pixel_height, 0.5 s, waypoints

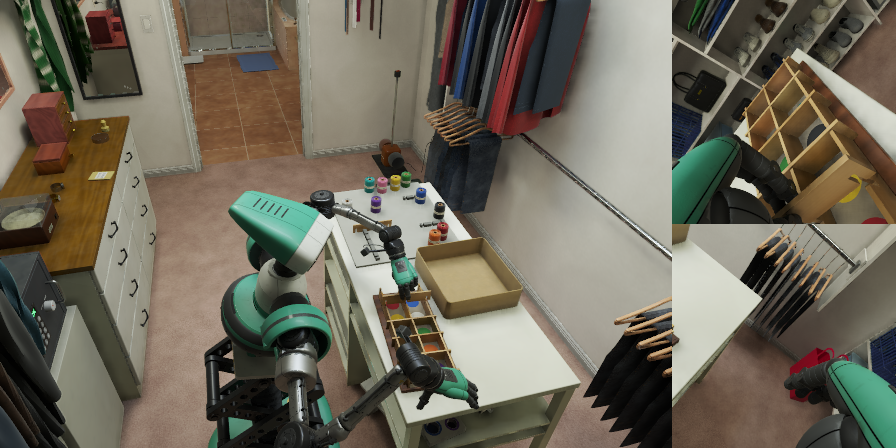R 257 1009 653, 0 100 0, 97 0 24, 96, tips 15 -12 123, 21 106 124, 4 106 125, -13 107 122, -28 104 102. L 240 1196 1182, 25 97 -1, -18 6 98, 1, tips 15 -38 124, 23 -53 125, 7 -54 125, -10 -42 56, -22 -42 51. Base. Camera 1293, 0 60 80, 100 0 0

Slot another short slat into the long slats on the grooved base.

R443399285 L403296090500500500499t502487496i498508497m499506497r500500500l501500500 B501499500
